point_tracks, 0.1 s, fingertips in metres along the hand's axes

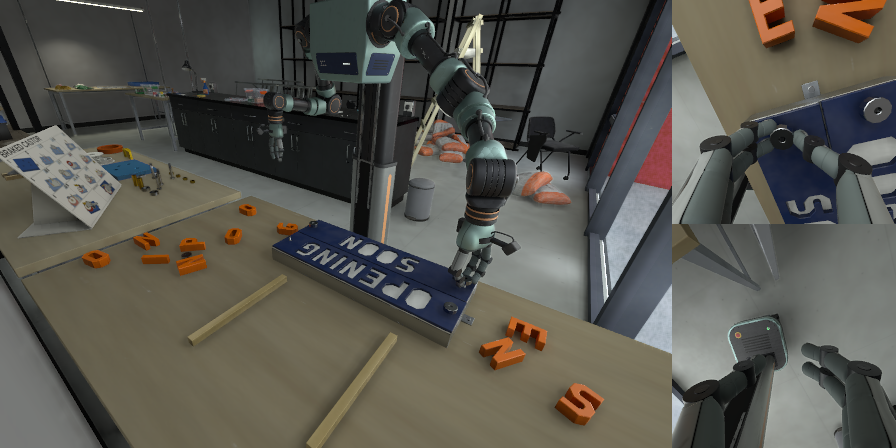R -263 -303 1366, -3 89 46, -48 -42 77, 38, tips 0 -28 145, 12 27 146, -12 27 146. L 287 119 670, 2 87 49, -84 28 -47, 17, tips 0 18 145, 12 -16 146, -12 -18 146. Base. Camera 479, 3 -89 -46
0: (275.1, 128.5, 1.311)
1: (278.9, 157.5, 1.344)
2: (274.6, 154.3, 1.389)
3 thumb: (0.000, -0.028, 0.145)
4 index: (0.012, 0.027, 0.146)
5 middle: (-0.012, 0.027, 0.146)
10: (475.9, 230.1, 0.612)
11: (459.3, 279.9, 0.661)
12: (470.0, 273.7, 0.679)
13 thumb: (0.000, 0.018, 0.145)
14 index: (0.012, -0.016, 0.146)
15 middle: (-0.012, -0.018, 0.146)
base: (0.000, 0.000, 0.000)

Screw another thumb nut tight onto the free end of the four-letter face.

0: (275.0, 128.5, 1.311)
1: (278.8, 157.5, 1.344)
2: (274.5, 154.3, 1.389)
5 middle: (-0.012, 0.028, 0.146)
10: (474.8, 229.9, 0.612)
11: (460.3, 278.4, 0.665)
12: (466.7, 274.7, 0.676)
13 thumb: (0.000, 0.005, 0.140)
14 index: (0.012, -0.006, 0.143)
15 middle: (-0.012, -0.009, 0.143)
